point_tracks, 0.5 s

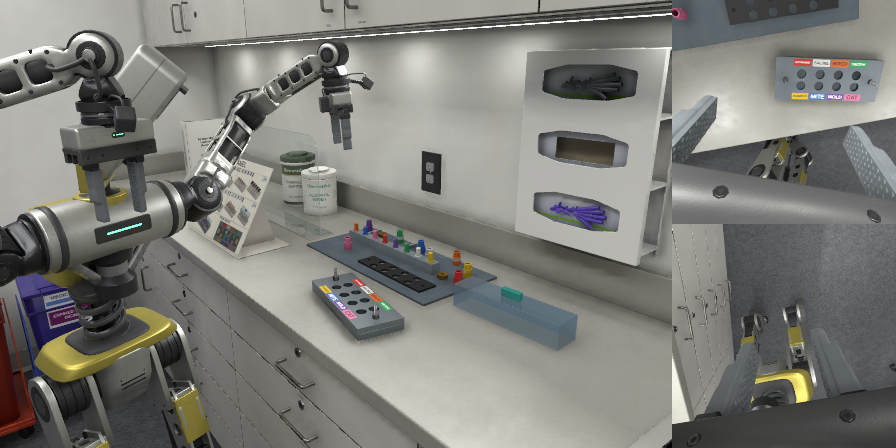R -306 -23 770, 4 95 31, -63 26 -73, 47. L 15 -205 1346, 11 95 29, 20 26 -94, 110. Base. Camera 610, -4 -95 -31
0: (106.3, 122.4, 0.733)
1: (141.3, 201.7, 0.795)
2: (98.2, 212.9, 0.746)
10: (336.1, 91.3, 1.311)
11: (347.0, 143.8, 1.284)
12: (335.9, 137.6, 1.407)
base: (0.000, 0.000, 0.000)

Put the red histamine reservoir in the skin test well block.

0: (106.3, 122.2, 0.733)
1: (141.3, 201.6, 0.795)
2: (98.3, 212.8, 0.746)
10: (340.1, 129.1, 1.379)
11: (351.9, 179.3, 1.351)
12: (331.1, 172.3, 1.466)
